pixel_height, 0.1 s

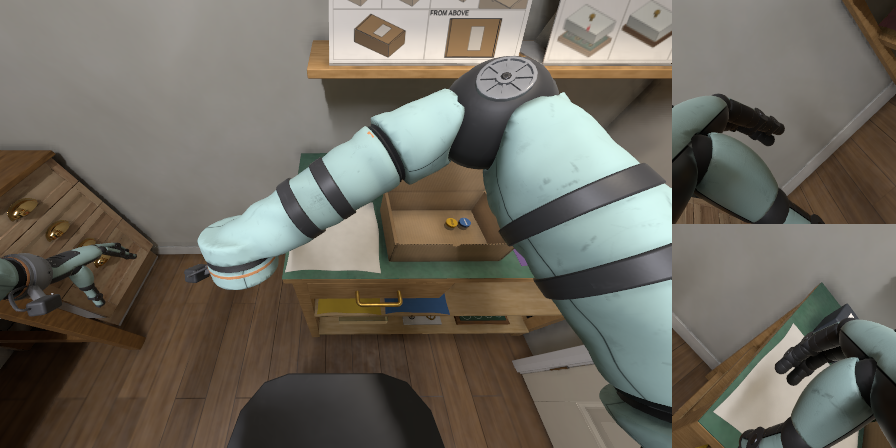R -131 400 235, 0 100 1, -9 -1 100, 50, tips 13 8 105, 17 71 106, 3 71 105. L -439 418 192, 0 100 0, 0 0 -100, 81, tips 13 10 103, 18 -89 104, 3 -89 105. Base. Head 0 43. Camera 537, 0 79 62, 100 0 0

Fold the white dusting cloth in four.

R272253137500500500501t500500500i500500500m500500500 L118275119 E499500
